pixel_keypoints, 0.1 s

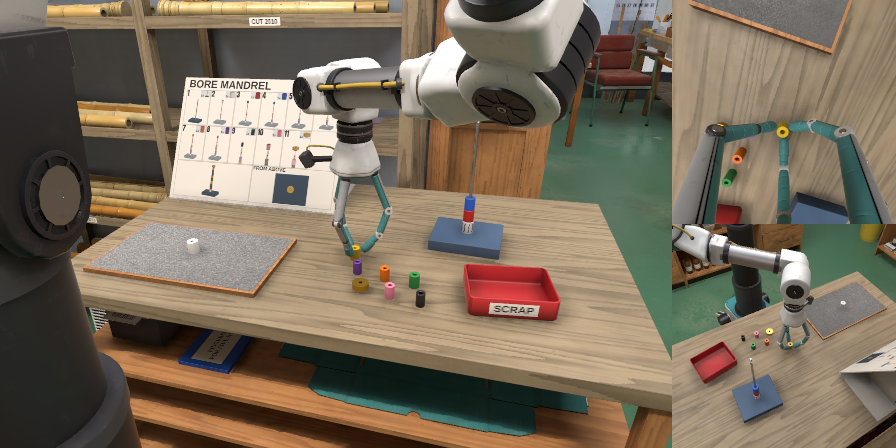R 36 42 890, 2 90 43, 49 -39 78, 21, tips 0 -19 198, 14 8 198, -14 8 198. Camera 1210, -2 -90 -43

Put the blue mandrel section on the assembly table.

R522413477514519466531495493t500486501i514508501m486508501
